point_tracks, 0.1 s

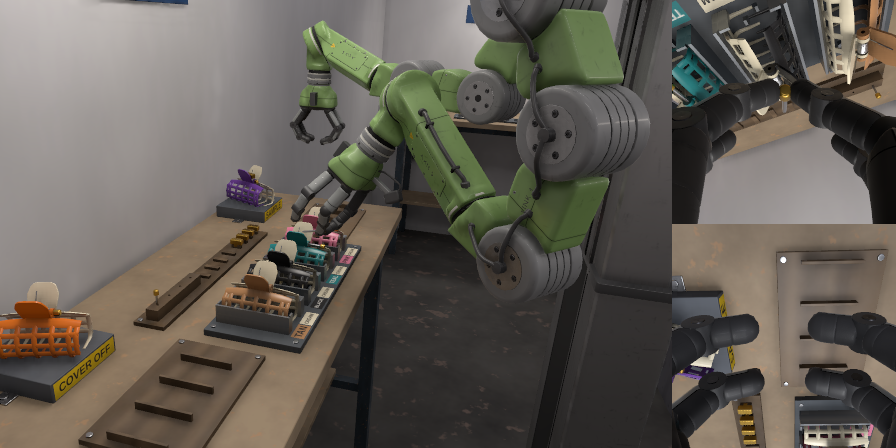R -49 -208 1411, -5 94 35, 97 13 -23, 26, tips 18 -21 131, 18 21 131, -18 20 130, -18 -20 130. L -30 -5 929, -57 73 38, -52 4 -86, 4, tips 19 10 147, 18 -10 146, -18 -40 147, -18 41 147. Base. Camera 1333, 4 -94 -35
0: (317.7, 95.4, 1.370)
1: (307.7, 141.8, 1.416)
2: (324.6, 143.5, 1.406)
3: (0.018, -0.021, 0.131)
4: (0.018, 0.021, 0.131)
5: (-0.018, 0.020, 0.130)
6: (-0.018, -0.020, 0.130)
10: (358.7, 165.5, 0.884)
11: (313.7, 220.2, 0.919)
12: (321.4, 219.7, 0.940)
13: (0.019, 0.010, 0.147)
14: (0.018, -0.010, 0.146)
15: (-0.018, -0.040, 0.147)
16: (-0.018, 0.041, 0.147)
base: (0.000, 0.000, 0.000)

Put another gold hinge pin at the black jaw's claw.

0: (317.6, 95.5, 1.370)
1: (307.5, 141.8, 1.417)
2: (324.5, 143.5, 1.406)
5: (-0.018, 0.021, 0.130)
10: (373.8, 182.1, 0.889)
11: (326.1, 232.1, 0.929)
12: (330.7, 229.8, 0.947)
13: (0.018, 0.005, 0.145)
14: (0.018, -0.002, 0.143)
15: (-0.018, -0.041, 0.147)
